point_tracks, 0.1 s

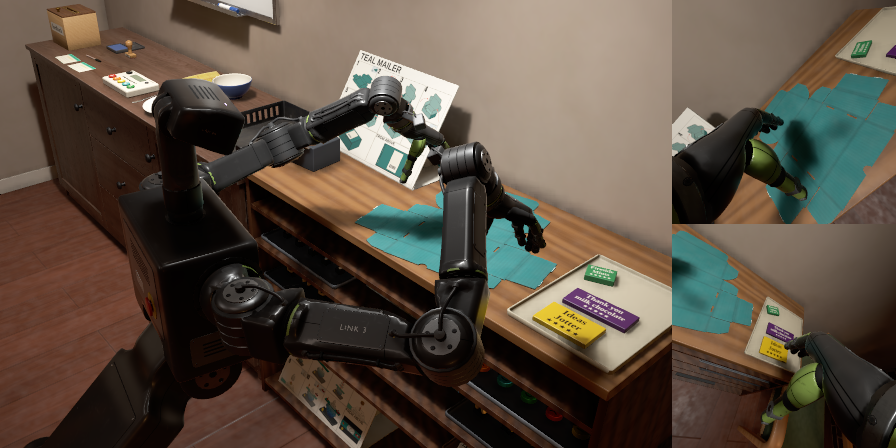R 289 46 1243, 1 87 50, 88 -24 40, 96, tips 15 -12 123, 21 106 124, 4 106 125, -13 107 122, -28 104 102. L 203 -115 1583, 1 87 50, -88 24 -41, 96, tips 15 12 123, 21 -106 124, 4 -106 125, -13 -107 122, -28 -104 102. Base. Camera 878, -1 -87 -50
0: (505.8, 188.8, 1.182)
1: (471.8, 257.8, 1.219)
2: (523.4, 240.8, 1.266)
3: (0.015, -0.012, 0.123)
4: (0.021, 0.106, 0.124)
5: (0.004, 0.106, 0.125)
6: (-0.013, 0.107, 0.122)
7: (-0.028, 0.104, 0.102)
10: (427.9, 121.9, 1.523)
11: (403.2, 177.4, 1.559)
12: (445.8, 166.4, 1.607)
13: (0.015, 0.012, 0.123)
14: (0.021, -0.106, 0.124)
15: (0.004, -0.106, 0.125)
16: (-0.013, -0.107, 0.122)
17: (-0.028, -0.104, 0.102)
base: (0.000, 0.000, 0.000)

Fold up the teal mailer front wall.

0: (507.1, 189.5, 1.183)
1: (472.9, 258.3, 1.220)
2: (524.4, 241.5, 1.267)
10: (429.0, 122.3, 1.523)
11: (404.1, 177.7, 1.560)
12: (446.7, 166.8, 1.607)
base: (0.023, -0.017, 0.073)
